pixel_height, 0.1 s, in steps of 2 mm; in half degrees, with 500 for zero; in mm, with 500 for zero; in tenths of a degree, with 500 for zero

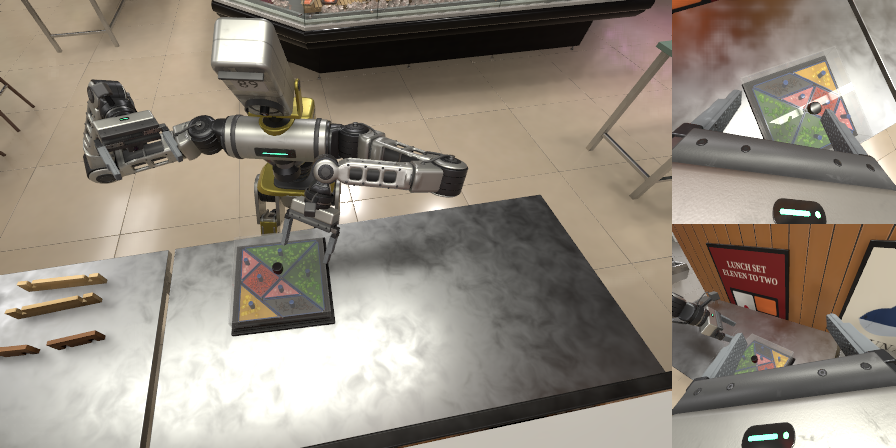R -395 475 496, 57 26 -78, -75 -20 -63, 110. L -86 704 426, -26 80 -53, -90 0 44, 110. Base. Camera 1782, -1 81 58, 100 1 0

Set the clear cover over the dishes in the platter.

R148163654 L308247542500500500501 B500500500
